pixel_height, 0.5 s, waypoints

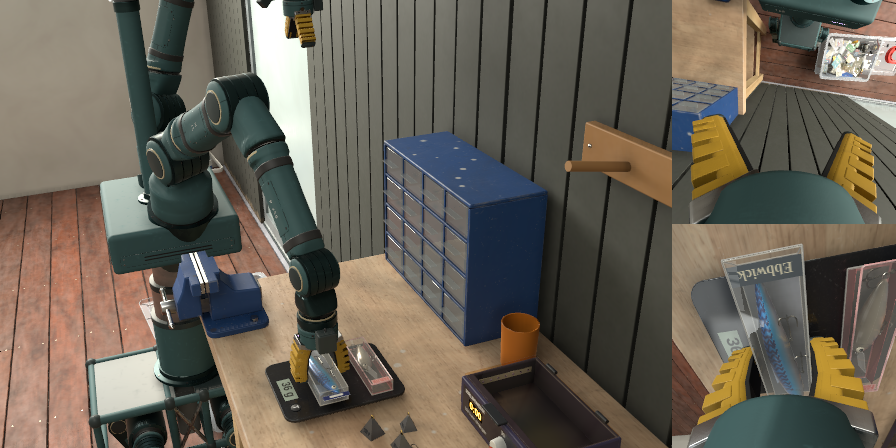R -60 778 1069, 0 100 0, 94 0 33, 49. L -98 332 1741, 0 100 0, -33 0 94, 87. Camera 823, -2 42 91, 100 4 0

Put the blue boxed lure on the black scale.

R319373034499499500516 L299041490500500500501
